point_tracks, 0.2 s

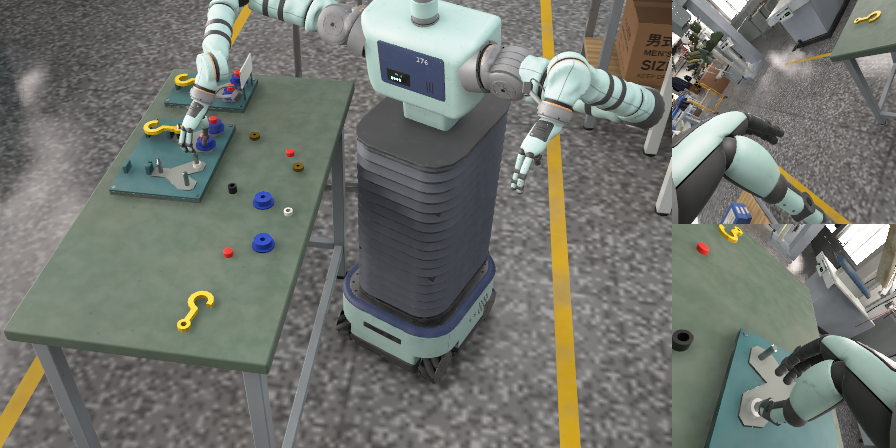R -351 -198 1947, 2 75 66, -61 53 -59, 32, tips 13 17 105, 18 62 105, 3 61 105. L 378 -99 1509, 2 75 66, 58 -55 60, 81, tips 13 10 103, 18 -89 104, 3 -89 105. Base. Camera 2022, -2 -75 -66
0: (190.2, 104.9, 1.868)
1: (204.3, 140.3, 1.962)
2: (189.8, 150.0, 1.931)
3: (0.013, 0.017, 0.105)
4: (0.018, 0.062, 0.105)
5: (0.003, 0.061, 0.105)
10: (535.4, 122.1, 1.430)
11: (537.0, 160.1, 1.539)
12: (515.2, 186.2, 1.479)
13: (0.013, 0.010, 0.103)
14: (0.018, -0.089, 0.104)
15: (0.003, -0.089, 0.105)
base: (0.000, 0.000, 0.000)

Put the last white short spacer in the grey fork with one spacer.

0: (206.4, 106.3, 1.832)
1: (220.0, 142.0, 1.928)
2: (205.6, 152.5, 1.895)
3: (0.013, 0.016, 0.105)
4: (0.018, 0.063, 0.105)
5: (0.003, 0.063, 0.105)
10: (535.6, 122.3, 1.429)
11: (537.1, 160.3, 1.539)
12: (515.3, 186.4, 1.479)
